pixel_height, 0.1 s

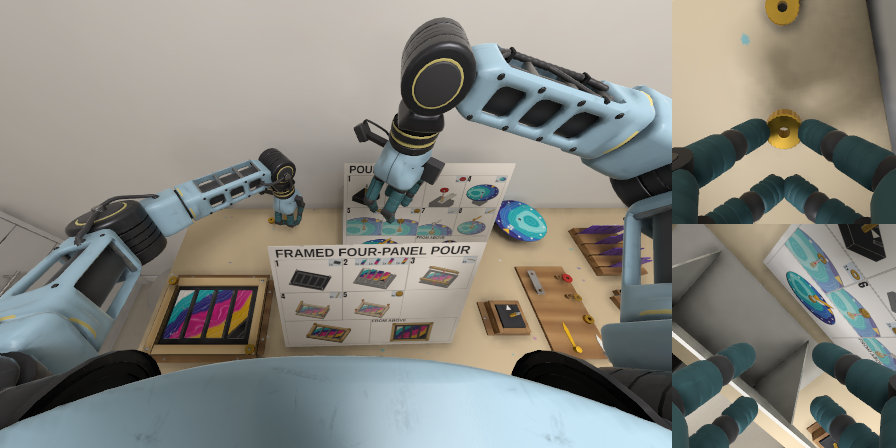R 100 328 254, 0 100 0, 66 0 75, 32, tips 19 -24 131, 19 24 131, -19 24 131, -19 -24 131. L -138 593 396, 0 100 0, 33 0 95, 15, tips 19 15 130, 19 -16 131, -19 -6 128, -19 6 128. Base. Head 0 57. Camera 648, 0 84 54, 100 0 0

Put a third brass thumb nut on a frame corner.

R389202320500500500501t500499500i500500500m500500500r500499500 L285228059499446500485t500490496i500517493m500507497r500494497 B500500500 E501500
